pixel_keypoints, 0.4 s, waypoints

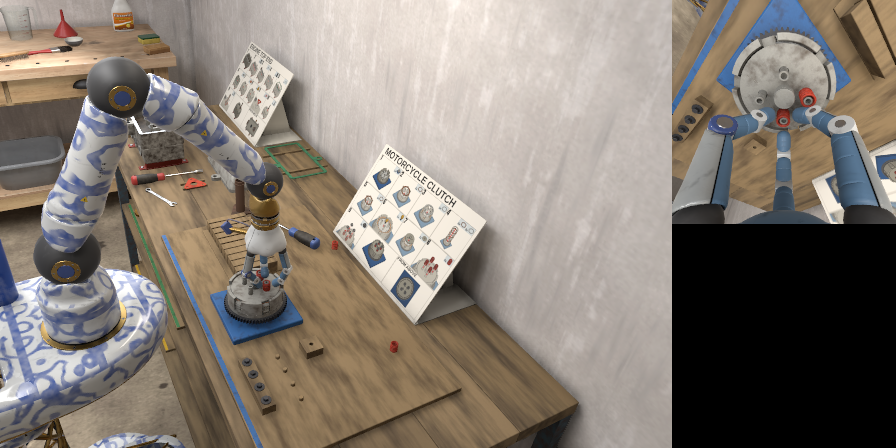R -158 122 1236, -6 83 55, 73 -34 59, 26, tips 0 -20 147, 17 10 147, -20 11 147. Base. Camera 919, 7 -83 -56

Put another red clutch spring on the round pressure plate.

R446481531434554525458536535t500487500i512507500m491506500 B500500500
